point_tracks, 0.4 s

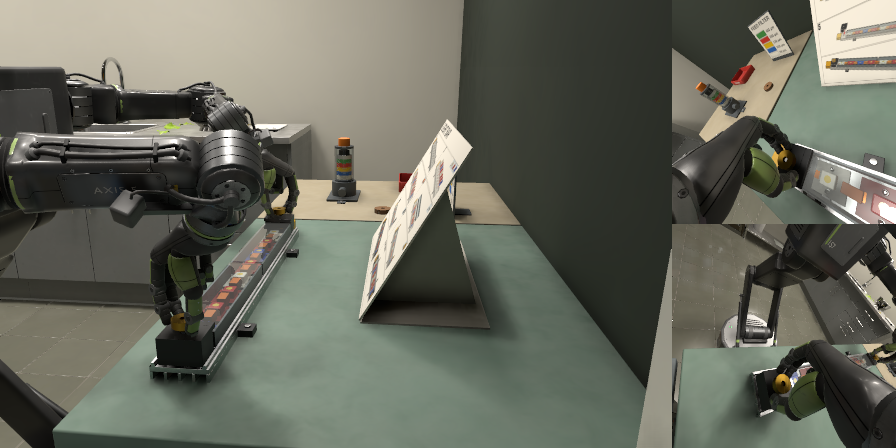R -189 116 667, 0 96 27, -68 -20 71, 31, tips 15 24 124, 24 69 126, 6 70 126, -10 41 66, -21 39 60. L -125 -34 1193, 2 96 27, -74 19 -65, 31, tips 15 -23 124, 24 -68 125, 6 -70 125, -10 -40 66, -21 -40 59. Base. Camera 368, 0 -96 -28
0: (173.0, 223.2, 0.634)
1: (190.8, 324.1, 0.649)
2: (171.1, 310.8, 0.684)
3: (0.015, 0.024, 0.124)
4: (0.024, 0.069, 0.126)
5: (0.006, 0.070, 0.126)
6: (-0.010, 0.041, 0.066)
7: (-0.021, 0.039, 0.060)
10: (275.5, 153.0, 1.160)
11: (268.6, 209.6, 1.176)
12: (287.3, 205.5, 1.209)
13: (0.015, -0.023, 0.124)
14: (0.024, -0.068, 0.125)
15: (0.006, -0.070, 0.125)
16: (-0.010, -0.040, 0.066)
17: (-0.021, -0.040, 0.059)
base: (0.000, 0.000, 0.000)

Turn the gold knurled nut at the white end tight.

0: (173.4, 223.3, 0.635)
1: (181.7, 322.6, 0.653)
2: (180.6, 313.0, 0.680)
3: (0.015, 0.030, 0.124)
4: (0.024, 0.060, 0.126)
5: (0.006, 0.068, 0.126)
6: (-0.010, 0.041, 0.065)
7: (-0.021, 0.039, 0.059)
10: (275.5, 153.5, 1.161)
11: (267.9, 208.8, 1.186)
12: (287.5, 207.1, 1.199)
13: (0.015, -0.029, 0.124)
14: (0.023, -0.068, 0.125)
15: (0.006, -0.069, 0.125)
